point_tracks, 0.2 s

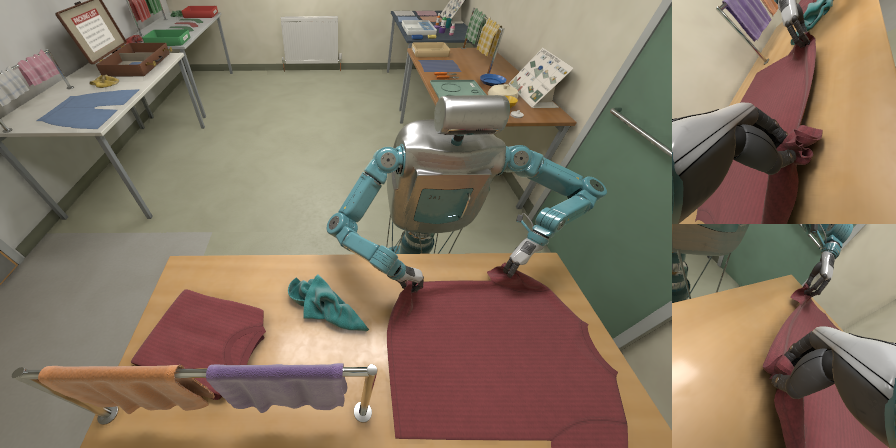R 256 227 1089, 3 69 72, 100 -5 1, 0, tips 16 41 123, 21 57 124, 4 56 124. L 634 168 1118, -1 71 71, 71 -49 50, 1, tips 16 -42 122, 21 -58 124, 4 -58 124. Base. Camera 1793, -1 -70 -72
0: (411.9, 267.1, 1.002)
1: (404.0, 287.0, 1.089)
2: (409.7, 286.6, 1.089)
3: (0.016, 0.041, 0.123)
4: (0.021, 0.057, 0.124)
5: (0.004, 0.056, 0.124)
10: (522.9, 247.6, 1.033)
11: (509.6, 267.3, 1.123)
12: (507.0, 270.6, 1.113)
13: (0.016, -0.042, 0.122)
14: (0.021, -0.058, 0.124)
15: (0.004, -0.058, 0.124)
base: (0.000, 0.000, 0.000)

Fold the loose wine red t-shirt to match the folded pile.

0: (413.0, 267.4, 0.990)
1: (404.6, 287.5, 1.076)
2: (410.2, 287.3, 1.076)
3: (0.017, 0.054, 0.117)
4: (0.020, 0.048, 0.121)
5: (0.005, 0.052, 0.123)
10: (527.8, 247.5, 1.008)
11: (514.0, 267.6, 1.098)
12: (511.5, 270.8, 1.089)
13: (0.017, -0.054, 0.118)
14: (0.021, -0.049, 0.121)
15: (0.004, -0.056, 0.123)
